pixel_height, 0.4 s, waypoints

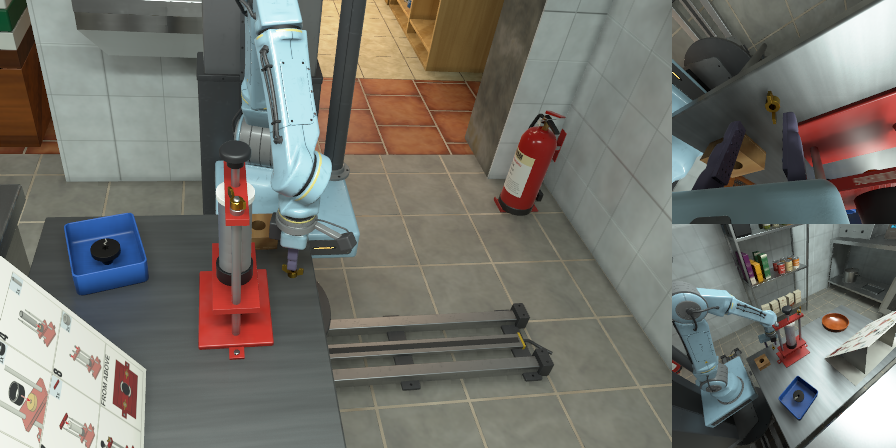R 6 756 778, 0 100 0, -11 0 -99, 44. Camera 804, 7 65 76, 99 -11 0

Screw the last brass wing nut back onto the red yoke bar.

R290272014500512499486
